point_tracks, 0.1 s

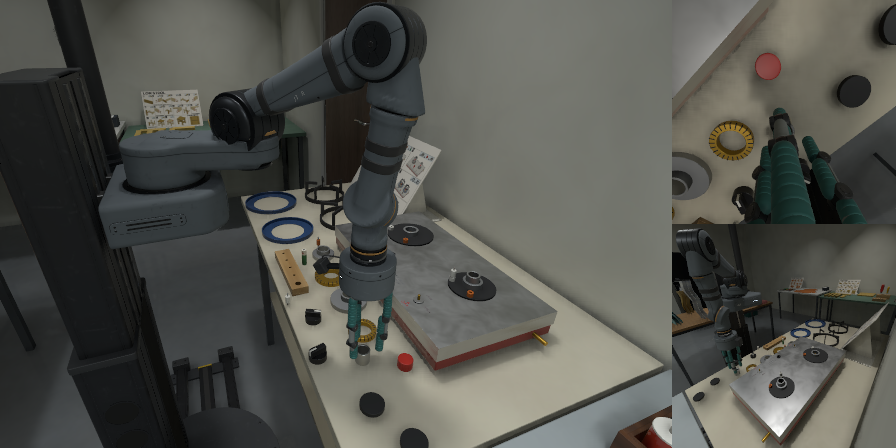R 54 234 732, -1 89 45, 36 42 -83, 48. Base. Camera 588, 1 -89 -45
0: (365.1, 292.0, 0.678)
1: (355.4, 329.8, 0.760)
2: (369.7, 353.2, 0.704)
base: (0.000, 0.000, 0.000)

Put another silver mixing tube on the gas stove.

0: (364.9, 298.5, 0.686)
1: (355.4, 335.2, 0.767)
2: (369.6, 358.9, 0.711)
